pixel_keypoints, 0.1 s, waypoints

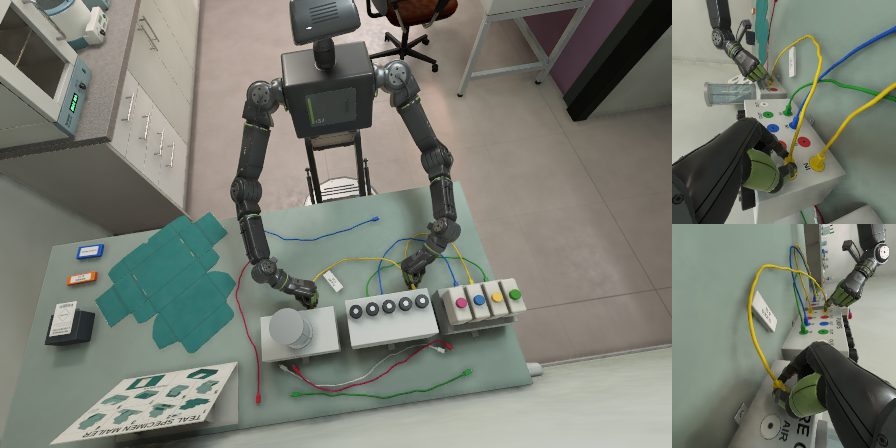R -89 289 1113, 23 87 43, 96 -27 3, 0, tips 17 38 123, 17 59 125, 7 45 63, -10 43 55, -22 42 51. L 261 205 1059, 12 92 36, 99 -11 -4, 0, tips 20 -39 123, 16 -60 127, 6 -45 63, -10 -43 56, -22 -42 51. Base. Camera 1175, -7 -42 -91

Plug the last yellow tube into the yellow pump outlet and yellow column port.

R464584495470626494476625494t501525488i504474487m500500500r500500500l500500500 L577546496584593496575595496t499475488i506533484m500500500r500501500l500500500 B500500500
